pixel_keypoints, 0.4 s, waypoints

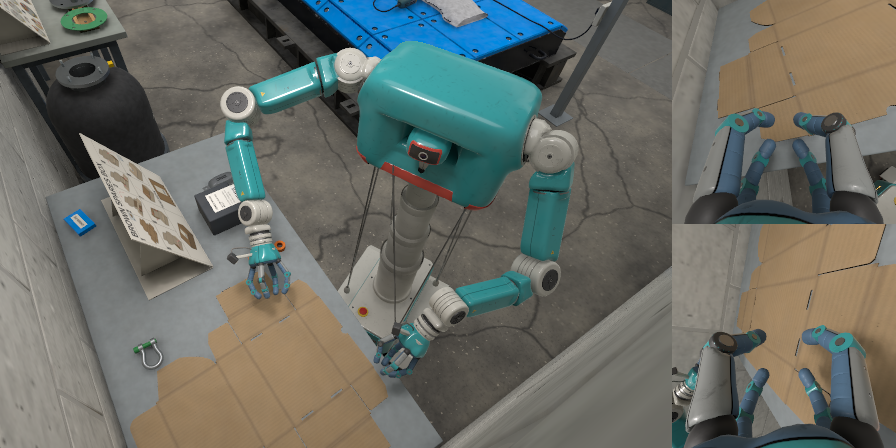R -170 179 1136, 20 98 -6, 17 3 98, 55, tips 0 -34 123, 34 0 123, 0 34 123, -34 0 123. L 119 344 1048, -67 72 21, -73 -68 3, 32, tips 0 23 123, 23 0 123, 0 -23 123, -23 0 123. Base. Camera 1953, 5 -59 -80

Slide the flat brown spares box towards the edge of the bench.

R435547484439620500448605506t500500499i500500500m500501500r499500500 L556697469512734472531760470t500500499i500500500m500500500r500500500 B500500500
